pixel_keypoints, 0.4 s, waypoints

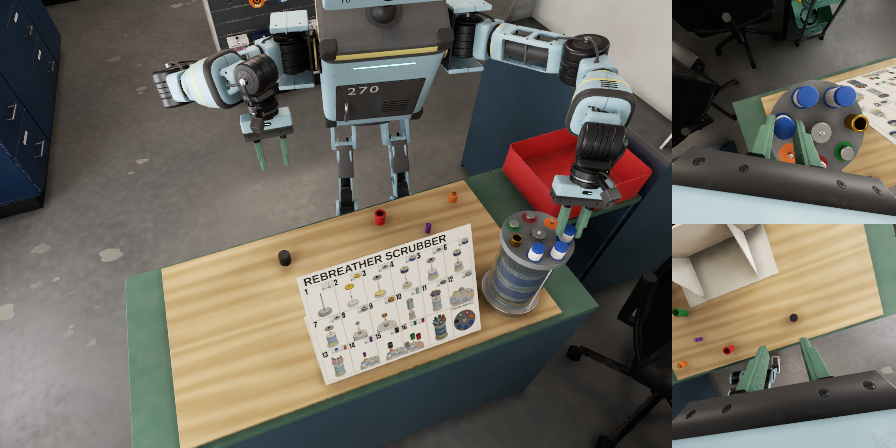R -145 -148 1046, 10 80 60, -97 20 -10, 44. L 513 15 967, -1 85 53, -98 -11 15, 25. Base. Camera 1084, -5 -62 -78

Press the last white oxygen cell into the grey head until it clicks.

R428335500 L745441509719512508737514509 B500500500
